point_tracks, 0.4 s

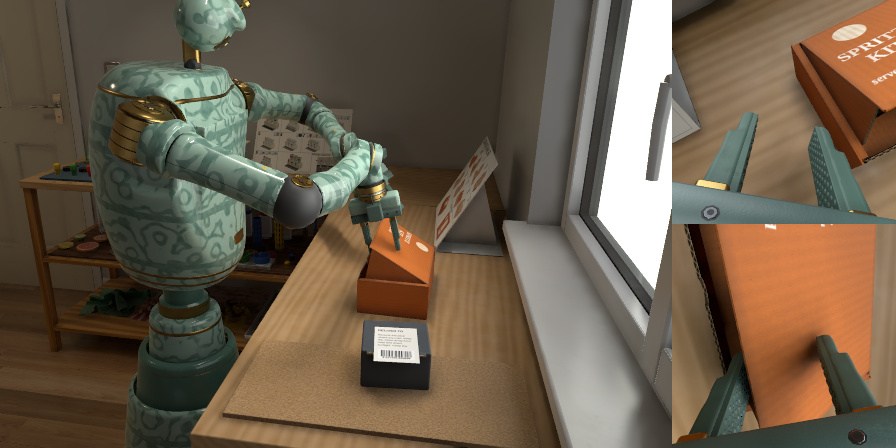R 110 52 1317, 24 93 29, 97 -19 -17, 49. L 149 -35 1525, 60 80 -9, -71 47 -52, 40. Base. Camera 610, 1 -95 -32
0: (371.9, 196.2, 1.283)
1: (368.6, 248.8, 1.323)
2: (398.5, 243.1, 1.311)
10: (364.4, 173.6, 1.535)
11: (384.3, 215.0, 1.509)
12: (399.3, 204.5, 1.541)
base: (0.000, 0.000, 0.000)

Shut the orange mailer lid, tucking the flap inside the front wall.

0: (363.7, 204.2, 1.290)
1: (366.4, 256.4, 1.329)
2: (394.9, 248.1, 1.315)
10: (364.5, 173.7, 1.535)
11: (384.1, 215.3, 1.509)
12: (399.2, 204.8, 1.541)
